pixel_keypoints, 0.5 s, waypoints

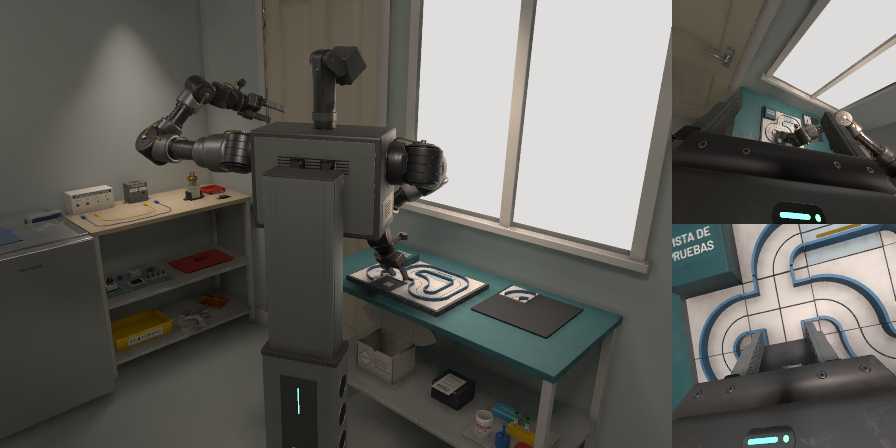R 232 185 2059, 38 68 63, 70 23 -68, 57. L -220 -393 1989, 85 21 49, 52 -15 -84, 110. Base. Camera 1690, 0 -95 -32

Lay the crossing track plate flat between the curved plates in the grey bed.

R551543500552568502570579498 L407319500
